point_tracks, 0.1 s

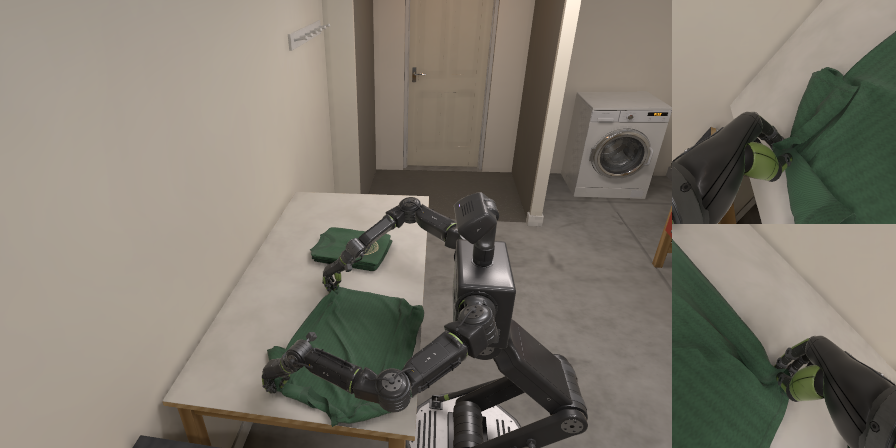R -10 273 1921, 8 87 49, -99 0 17, 0, tips 17 49 121, 27 59 126, 4 56 124, -12 53 122, -28 54 109. L -183 527 1491, 5 87 49, 90 18 -40, 0, tips 15 -43 122, 16 -59 125, 4 -56 125, -13 -52 122, -27 -53 109. Base. Camera 1201, -6 -87 -49
0: (330.1, 264.3, 1.862)
1: (335.0, 287.8, 1.919)
2: (330.3, 287.7, 1.922)
3: (0.017, 0.049, 0.121)
4: (0.027, 0.059, 0.126)
5: (0.004, 0.056, 0.124)
6: (-0.012, 0.053, 0.122)
7: (-0.028, 0.054, 0.109)
10: (274.9, 357.2, 1.432)
11: (281.7, 384.7, 1.487)
12: (276.5, 382.8, 1.495)
13: (0.015, -0.043, 0.122)
14: (0.016, -0.059, 0.125)
15: (0.004, -0.056, 0.125)
16: (-0.013, -0.052, 0.122)
17: (-0.027, -0.053, 0.109)
base: (0.000, 0.000, 0.000)

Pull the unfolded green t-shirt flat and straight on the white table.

0: (331.9, 258.7, 1.849)
1: (335.6, 282.5, 1.907)
2: (330.8, 282.3, 1.910)
3: (0.019, 0.073, 0.107)
4: (0.020, 0.038, 0.117)
5: (0.005, 0.049, 0.121)
10: (277.2, 351.2, 1.418)
11: (283.2, 379.0, 1.474)
12: (277.9, 377.0, 1.482)
13: (0.019, -0.070, 0.108)
14: (0.020, -0.039, 0.117)
15: (0.005, -0.047, 0.121)
17: (-0.027, -0.054, 0.109)
